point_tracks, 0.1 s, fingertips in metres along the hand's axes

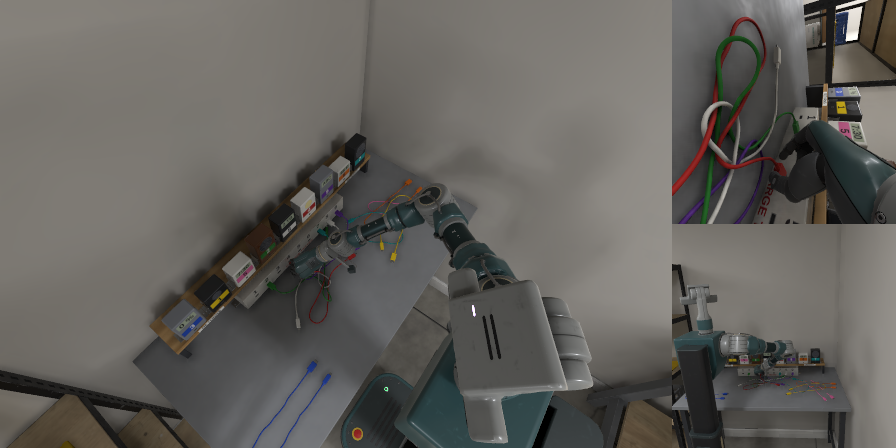R -140 154 1198, -53 6 84, -61 66 -44, 12, tips 19 28 124, 15 65 126, 7 45 62, -10 43 56, -22 42 51. Base. Camera 1119, 0 -55 -83
0: (311.8, 267.9, 1.097)
1: (298.7, 263.0, 1.205)
2: (292.7, 269.5, 1.191)
3 thumb: (0.019, 0.028, 0.124)
4 index: (0.015, 0.065, 0.126)
5 middle: (0.007, 0.045, 0.062)
6 ring: (-0.010, 0.043, 0.056)
7 little: (-0.022, 0.042, 0.051)
base: (0.000, 0.000, 0.000)

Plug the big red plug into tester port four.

0: (314.7, 270.9, 1.096)
1: (300.3, 264.7, 1.202)
2: (294.5, 271.0, 1.189)
3 thumb: (0.019, 0.029, 0.124)
4 index: (0.016, 0.064, 0.126)
6 ring: (-0.010, 0.043, 0.055)
7 little: (-0.022, 0.041, 0.052)
